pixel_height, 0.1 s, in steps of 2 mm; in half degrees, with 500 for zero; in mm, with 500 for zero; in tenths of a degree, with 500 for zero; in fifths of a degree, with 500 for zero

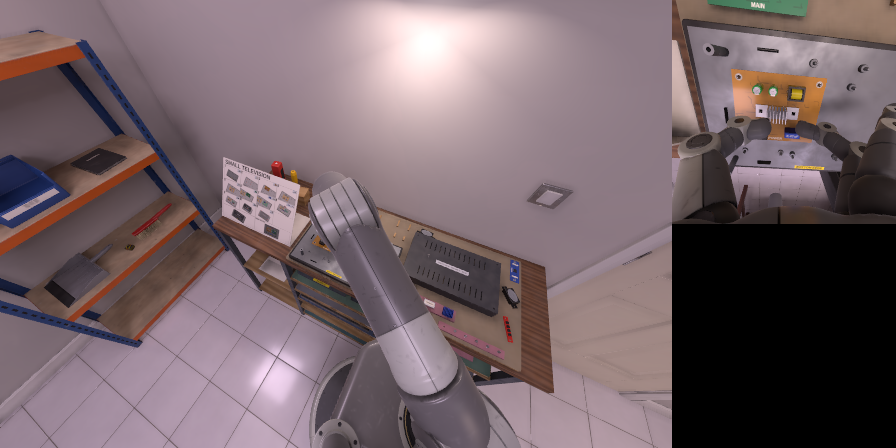R -10 803 571, 3 100 2, 91 -2 -41, 29, tips 0 -28 158, 30 125 157, 0 25 160, -30 124 157. Base. Head 28 52. Camera 1741, 0 79 62, 100 0 0

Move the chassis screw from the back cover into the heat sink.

R340233474501479499494t500505500i500499500m500496500r500500499 B500500500 E499500
